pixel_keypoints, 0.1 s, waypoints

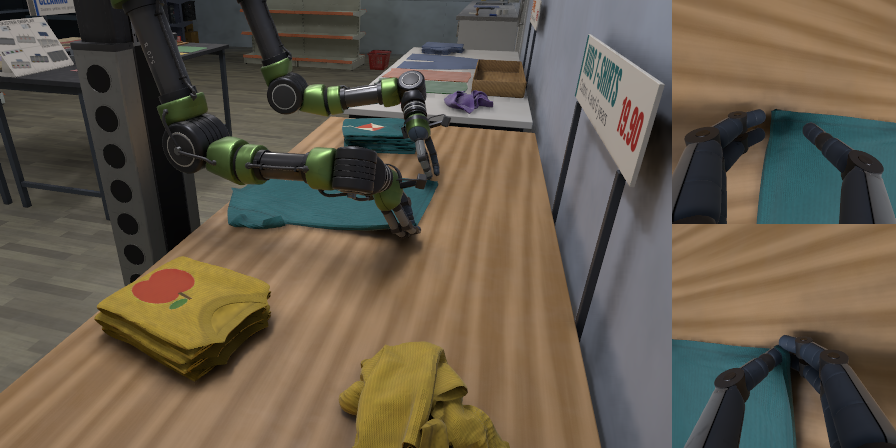R 156 7 1040, 49 67 56, -20 71 -68, 0, tips 0 -5 146, 12 3 147, -12 7 148. L 246 -135 1301, 29 95 11, -33 20 -92, 41, tips 0 30 145, 12 -28 146, -12 -28 147. Base. Camera 504, 0 -89 -45

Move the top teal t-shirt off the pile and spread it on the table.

R547443500574498500573509500t500534476i500473484m500469482 L574330490585398492588396487t500500500i500500500m500500500 B500500500
